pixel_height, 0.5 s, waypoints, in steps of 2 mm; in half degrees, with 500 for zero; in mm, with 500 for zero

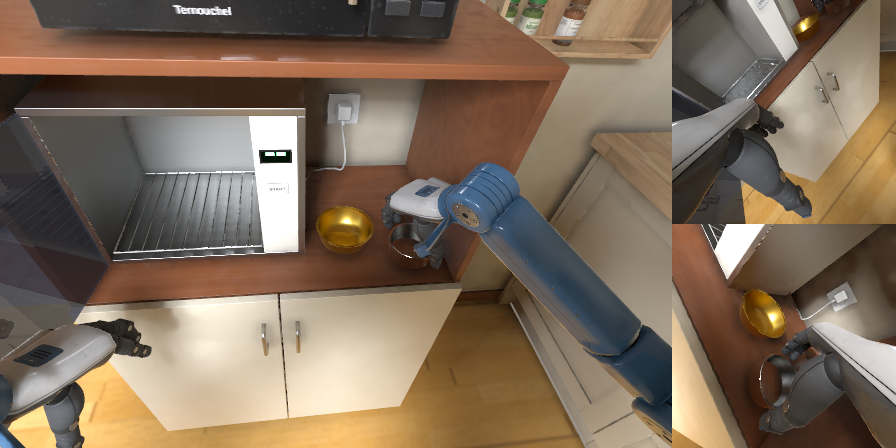R 210 591 553, 21 96 16, -56 -2 83, 119, tips 21 -4 176, 34 137 178, 9 137 178, -14 58 93, -30 56 84. L -322 631 220, 0 100 1, -23 1 -97, 136, tips 21 16 175, 30 -149 177, 6 -149 178, -18 -150 173, -40 -147 146. Camera 1445, 5 71 71, 100 -6 0

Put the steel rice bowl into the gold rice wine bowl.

R412238427500500500461t500519500i500481500m500482500r500500500l501500500 L108394407500500500500t500500500i500500500m500500500
